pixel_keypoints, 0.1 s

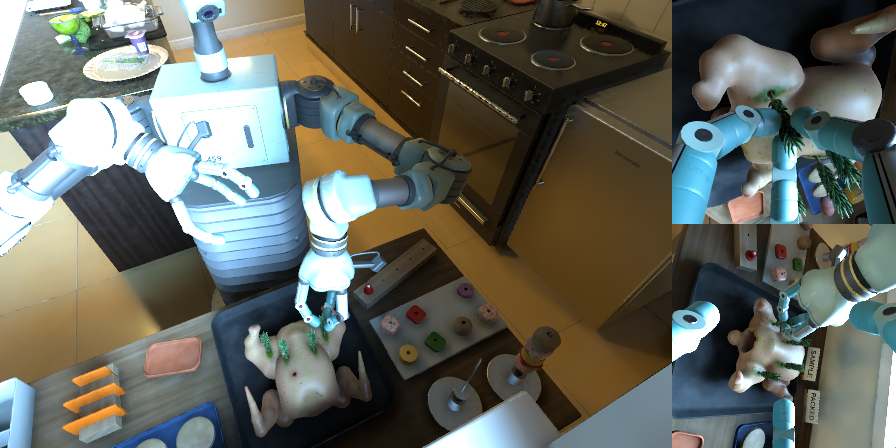R -173 -25 654, 79 53 31, 14 34 -93, 96, tips 0 -56 147, 49 28 147, -49 28 147. L -22 173 693, -7 89 45, 65 38 -66, 9, tips 0 14 147, 10 -5 146, -11 -6 147. Base. Camera 739, -4 -68 -74

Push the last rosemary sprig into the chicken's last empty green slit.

R336437510403489481390519512t500511500i490494500m511494500 L491557499493647497481632502t500502500i501499500m499499500 B500500500
